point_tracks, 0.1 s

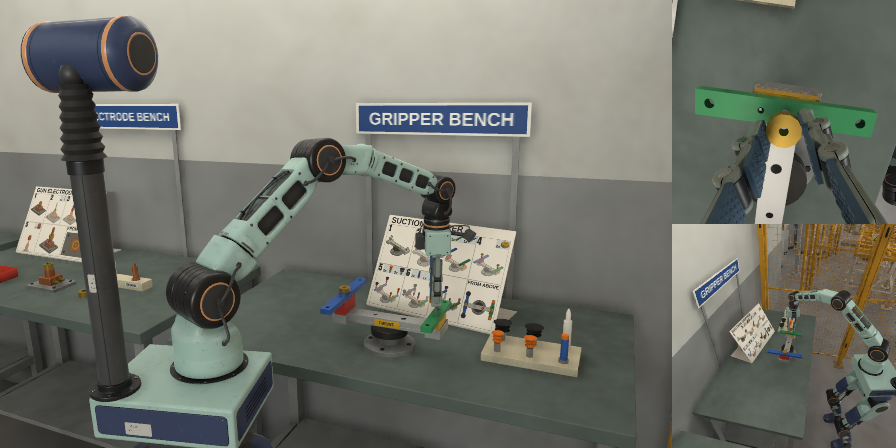R 255 182 1529, 3 96 28, -4 28 -96, 31. Base. Camera 1581, -3 -97 -25
0: (435.2, 249.7, 1.496)
1: (433.4, 290.3, 1.553)
2: (435.8, 298.1, 1.505)
base: (0.000, 0.000, 0.000)

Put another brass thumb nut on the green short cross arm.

0: (436.5, 252.1, 1.496)
1: (434.9, 293.5, 1.548)
2: (436.8, 299.6, 1.510)
